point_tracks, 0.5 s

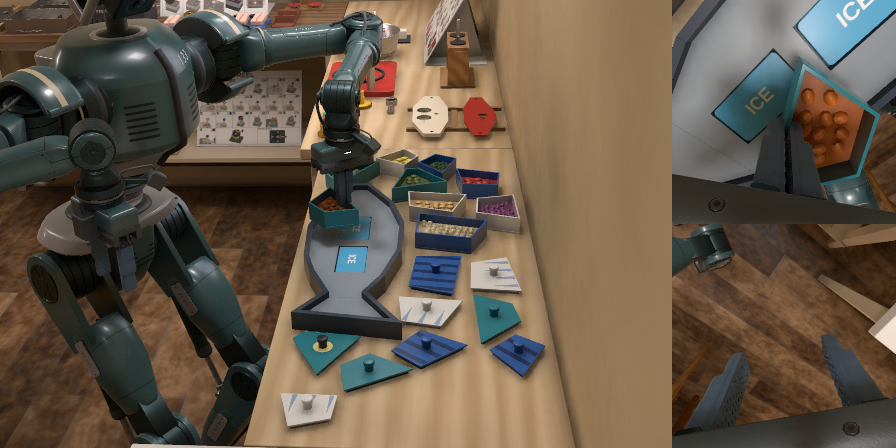R -329 75 1356, 5 89 45, 70 30 -65, 61. L 15 -47 1759, 4 89 45, -89 24 -39, 2. Base. Camera 847, -4 -89 -45
0: (101.8, 200.7, 1.302)
1: (100.4, 264.4, 1.383)
2: (129.8, 282.4, 1.330)
10: (340.8, 140.7, 1.705)
11: (337.9, 199.8, 1.755)
12: (348.0, 197.2, 1.764)
base: (0.000, 0.000, 0.000)

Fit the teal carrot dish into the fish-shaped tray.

0: (101.7, 200.7, 1.302)
1: (100.4, 264.3, 1.383)
2: (129.8, 282.3, 1.330)
10: (344.0, 170.4, 1.583)
11: (344.0, 234.0, 1.629)
12: (348.4, 229.3, 1.645)
